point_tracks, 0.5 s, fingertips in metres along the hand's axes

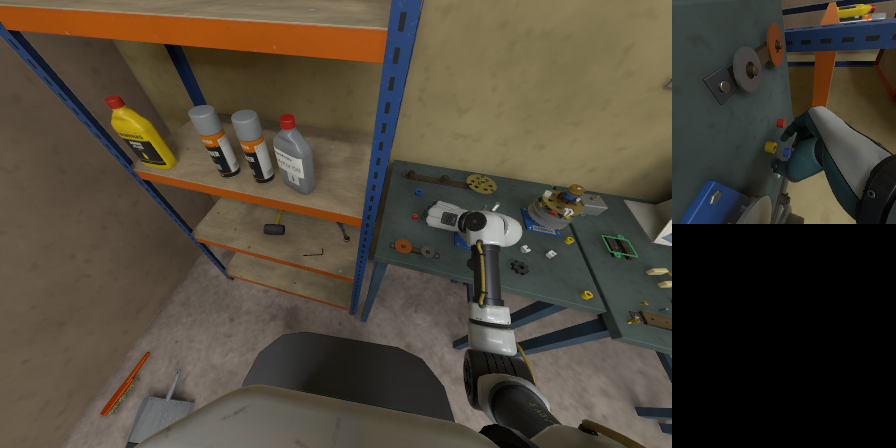R 322 -21 740, 20 -14 97, -96 -22 17, 17, tips 15 24 124, 15 69 125, 6 44 74, -10 41 66, -21 39 60. Base. Head 9 51. Camera 604, -1 -61 -79
0: (441.9, 221.5, 0.624)
1: (438.4, 217.9, 0.737)
2: (426.7, 215.5, 0.743)
3 thumb: (0.015, 0.024, 0.124)
4 index: (0.015, 0.069, 0.125)
5 middle: (0.006, 0.044, 0.074)
6 ring: (-0.010, 0.041, 0.066)
7 little: (-0.021, 0.039, 0.060)
base: (0.000, 0.000, 0.000)
head: (0.154, 0.885)

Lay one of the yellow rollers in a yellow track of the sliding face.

0: (440.3, 224.4, 0.634)
1: (437.0, 220.5, 0.747)
2: (425.4, 218.1, 0.753)
3 thumb: (0.015, 0.025, 0.124)
